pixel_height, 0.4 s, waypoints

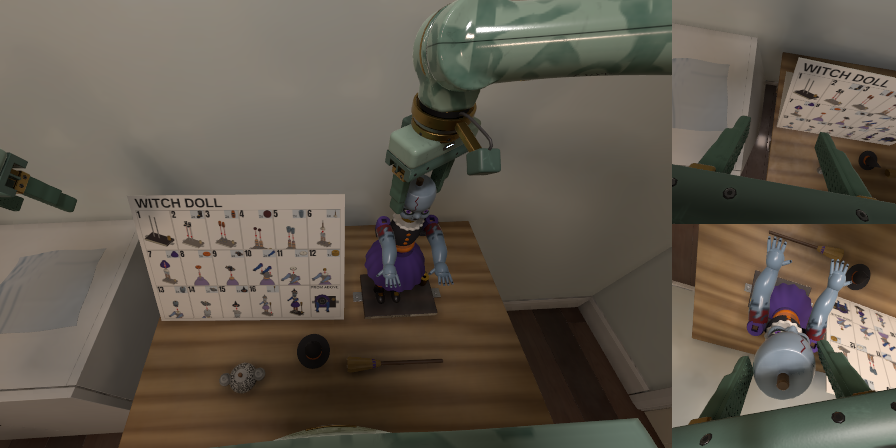R 124 330 316, 1 100 2, -84 2 -54, 68. L -416 307 278, 2 94 35, 100 -1 -3, 68. Base. Head -3 52. Camera 682, 0 79 61, 100 0 0

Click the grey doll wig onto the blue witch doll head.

R419183372500500500500 L052214357498506501500 B500500500 E497498
